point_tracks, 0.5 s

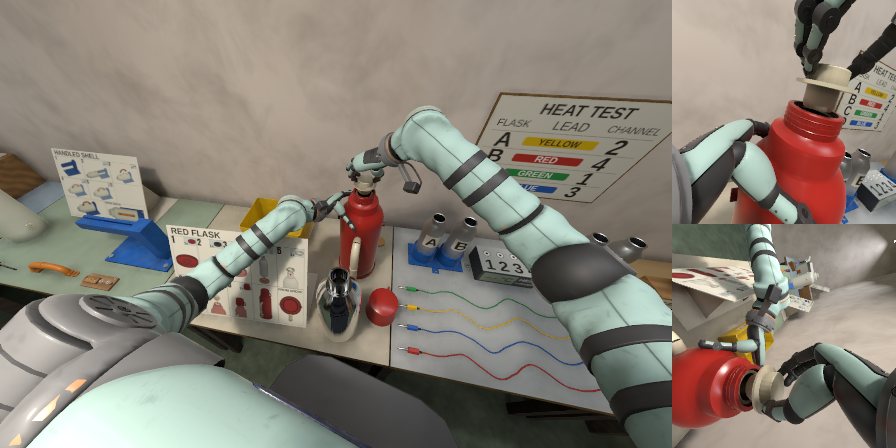R 73 -114 558, 12 24 96, -97 -17 16, 31, tips 13 16 104, 18 61 105, 3 59 105. L 67 -38 649, 88 40 26, -18 78 -60, 81, tips 13 28 92, 18 -95 101, 4 -99 100. Base. Head 23 46. Camera 745, -1 -67 -75
0: (364.7, 151.3, 0.443)
1: (374.7, 178.9, 0.554)
2: (354.2, 176.1, 0.562)
3: (0.013, 0.016, 0.104)
4: (0.018, 0.061, 0.105)
5: (0.003, 0.059, 0.105)
10: (320.9, 191.8, 0.618)
11: (355.8, 223.5, 0.619)
12: (360.0, 197.5, 0.679)
13: (0.013, 0.028, 0.092)
14: (0.018, -0.095, 0.101)
15: (0.004, -0.099, 0.100)
base: (0.000, 0.000, 0.000)
head: (0.397, 0.811)

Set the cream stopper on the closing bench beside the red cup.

0: (368.4, 148.5, 0.427)
1: (374.8, 177.0, 0.540)
2: (359.8, 175.0, 0.546)
3: (0.015, 0.037, 0.099)
4: (0.018, 0.046, 0.102)
5: (0.003, 0.055, 0.103)
10: (320.9, 192.0, 0.618)
11: (355.7, 223.7, 0.619)
12: (359.9, 197.7, 0.679)
15: (0.004, -0.098, 0.101)
